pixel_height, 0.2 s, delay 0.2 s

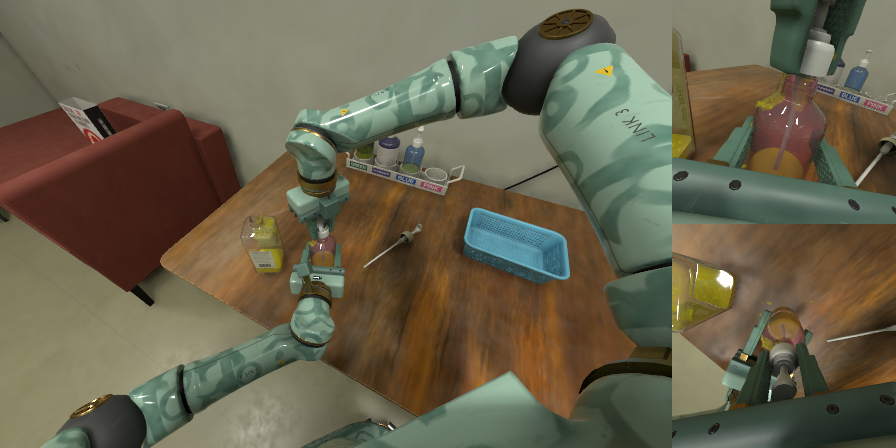R -31 402 346, 1 100 0, 81 0 58, 30. L -31 484 355, 8 13 99, 100 2 -8, 61. Base. Head -20 48. Camera 555, 0 74 67, 100 0 0

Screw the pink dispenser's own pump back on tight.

R321231147500500500494 L322248071500500500496 B500500500 E501500
